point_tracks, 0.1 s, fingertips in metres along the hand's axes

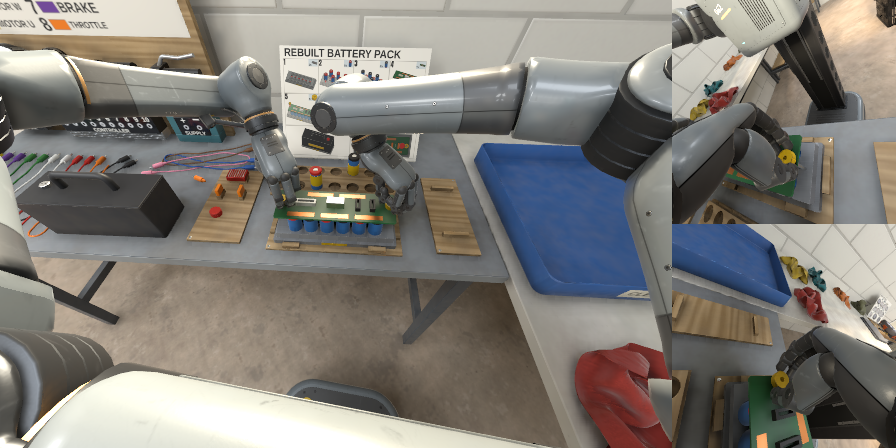R 119 -48 536, 0 63 78, 79 48 -39, 21, tips 17 28 123, 25 68 125, 6 64 125, -13 40 66. L -124 -59 544, 0 63 78, -53 -66 53, 20, tips 17 -28 124, 25 -63 125, 6 -65 125, -13 -40 66. Base. Head 9 52. Camera 496, 0 -62 -78
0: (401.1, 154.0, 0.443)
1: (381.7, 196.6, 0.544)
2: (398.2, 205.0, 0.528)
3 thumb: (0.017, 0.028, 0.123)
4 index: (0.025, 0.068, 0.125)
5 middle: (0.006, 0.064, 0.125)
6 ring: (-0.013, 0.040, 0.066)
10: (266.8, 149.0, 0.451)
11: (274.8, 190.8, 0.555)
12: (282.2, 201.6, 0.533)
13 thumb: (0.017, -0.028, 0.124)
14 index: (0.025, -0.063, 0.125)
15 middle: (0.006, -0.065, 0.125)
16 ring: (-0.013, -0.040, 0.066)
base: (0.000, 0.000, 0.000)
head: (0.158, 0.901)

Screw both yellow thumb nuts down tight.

0: (400.9, 153.9, 0.443)
1: (381.7, 196.6, 0.544)
2: (397.7, 204.7, 0.529)
4 index: (0.025, 0.067, 0.125)
5 middle: (0.006, 0.062, 0.124)
6 ring: (-0.013, 0.041, 0.066)
10: (266.8, 149.0, 0.452)
11: (276.4, 193.0, 0.551)
12: (280.5, 199.1, 0.539)
13 thumb: (0.019, -0.051, 0.115)
14 index: (0.024, -0.052, 0.120)
15 middle: (0.006, -0.054, 0.120)
16 ring: (-0.013, -0.040, 0.064)
base: (0.000, 0.000, -0.001)
